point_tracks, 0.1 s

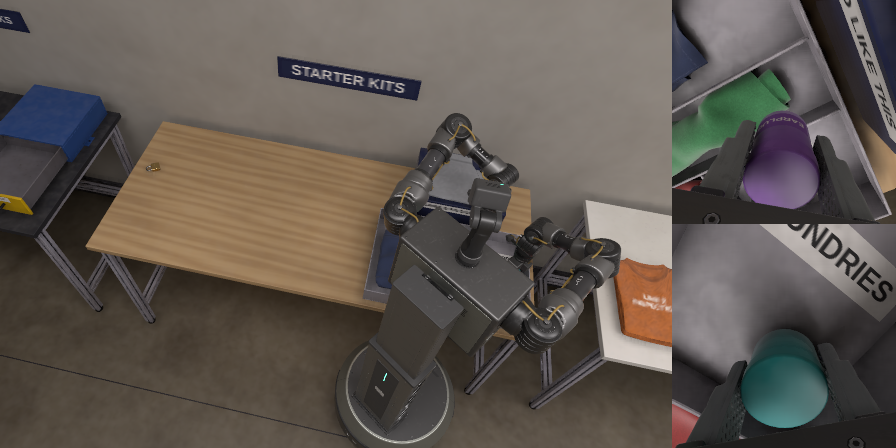R 699 194 1924, -5 59 81, 79 -47 39, 53. L 569 4 1894, -4 58 81, 79 -47 38, 45. Base. Camera 1681, 5 -58 -81
0: (521.0, 255.6, 1.827)
1: (504.2, 276.2, 1.910)
2: (516.1, 266.9, 1.938)
10: (489.0, 205.4, 1.796)
11: (485.4, 220.3, 1.906)
12: (474.2, 228.0, 1.881)
base: (0.000, 0.000, 0.000)

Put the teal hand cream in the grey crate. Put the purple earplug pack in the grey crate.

0: (520.6, 256.0, 1.830)
1: (504.2, 276.3, 1.914)
2: (515.3, 267.6, 1.940)
10: (489.0, 205.4, 1.796)
11: (485.0, 220.5, 1.905)
12: (474.6, 227.8, 1.882)
